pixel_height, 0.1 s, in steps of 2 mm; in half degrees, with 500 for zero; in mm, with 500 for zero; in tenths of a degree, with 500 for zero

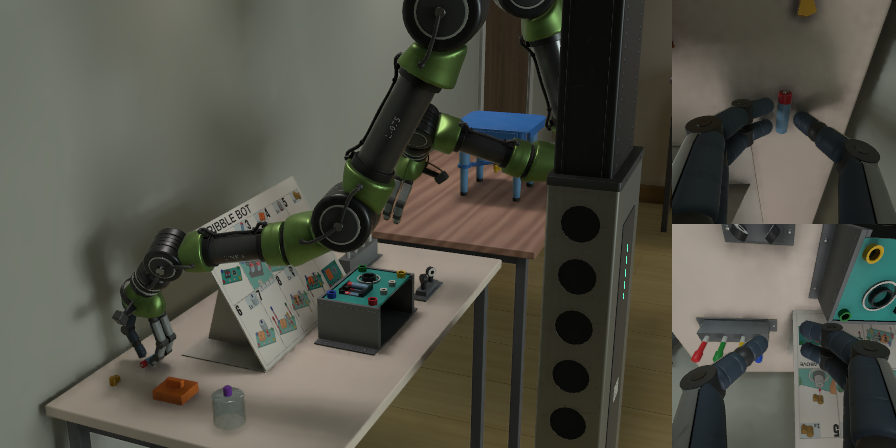R 115 625 1910, -28 95 9, -30 0 -95, 30, tips 0 -24 146, 12 23 146, -12 23 146. L -379 795 1596, -1 100 8, -87 -5 48, 19, tips 0 18 146, 12 -18 146, -12 -18 146. Base. Camera 1579, -1 32 95, 100 2 0

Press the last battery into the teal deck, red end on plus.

R394211477500500500499i500500500m500500500 L148354389500500500492t500495500i500504500m500504500 B500500500
